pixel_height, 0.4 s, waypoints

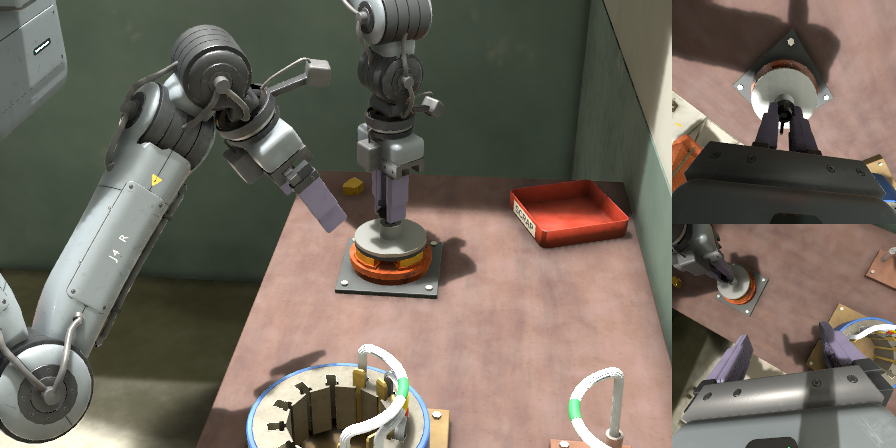R -47 493 917, 43 87 25, 48 1 -88, 94. L 57 636 1143, 0 100 0, 54 0 -84, 19. Base. Camera 740, -2 50 87, 100 3 0

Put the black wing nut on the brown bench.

R309197247500500500500 L389201115500500500481 B500500500
